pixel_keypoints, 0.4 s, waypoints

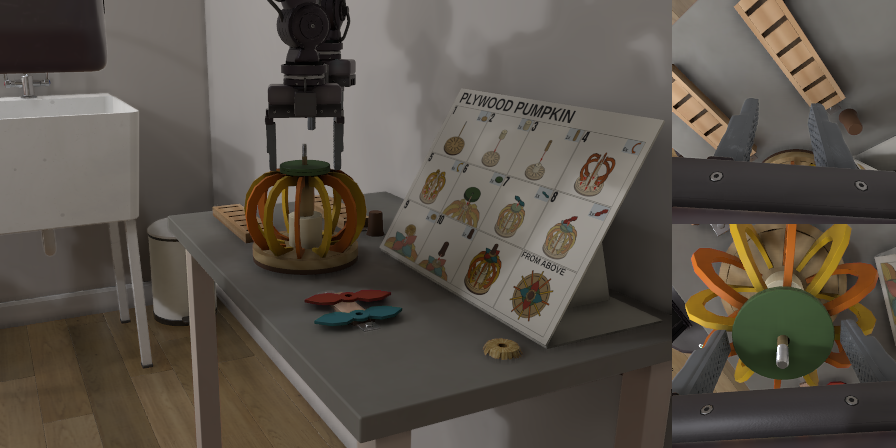R -48 -98 1162, 0 96 27, 100 -3 8, 90. L -22 -191 1407, 0 96 27, 96 8 -27, 40. Base. Camera 1146, 0 -96 -28

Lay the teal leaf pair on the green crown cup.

R467280497434396497503395497 L487254500503351500473349500 B500499500
